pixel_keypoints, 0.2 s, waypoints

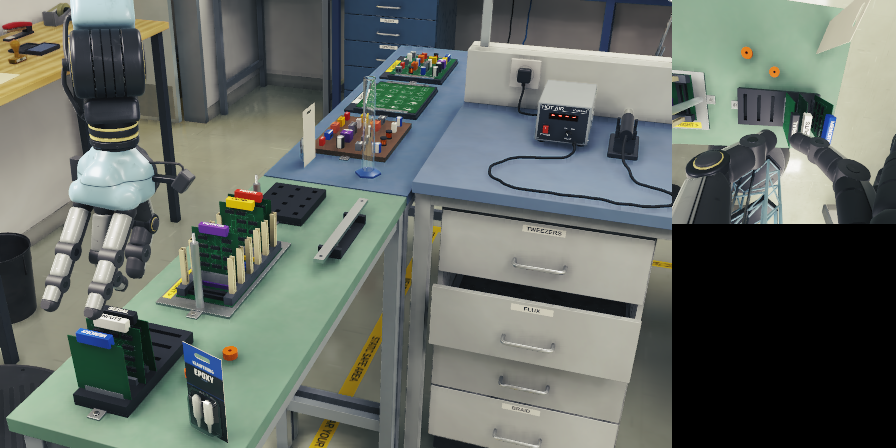R -279 61 1088, -2 92 40, -30 38 -88, 15, tips 0 -21 176, 30 125 157, 0 17 178, -30 123 159. Camera 1470, 0 -89 -46

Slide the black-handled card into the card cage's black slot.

R282460500296576500280594497t500500500i500500500m500500500r500502498
